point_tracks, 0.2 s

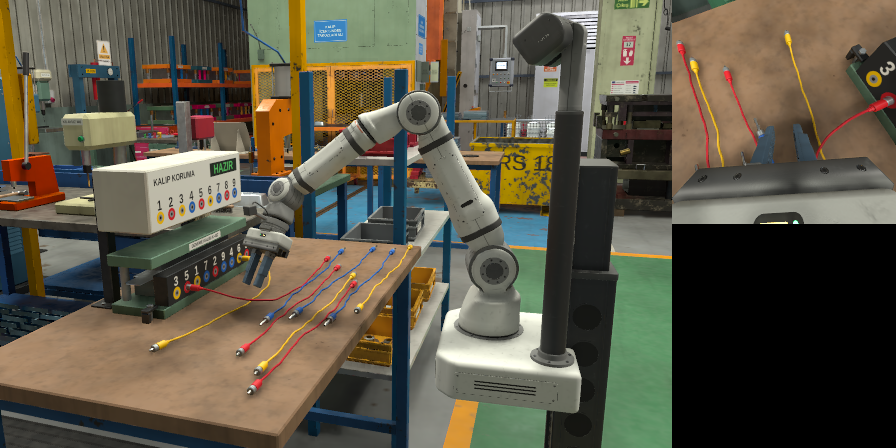R -195 133 1398, -33 91 -24, -79 -12 60, 26. Base. Camera 1381, -1 -98 -22
0: (270.2, 232.7, 1.427)
1: (259.0, 281.4, 1.385)
2: (245.4, 277.9, 1.412)
base: (0.000, 0.000, 0.000)

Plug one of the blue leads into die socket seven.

0: (272.9, 234.8, 1.428)
1: (266.5, 283.9, 1.383)
2: (250.6, 281.1, 1.405)
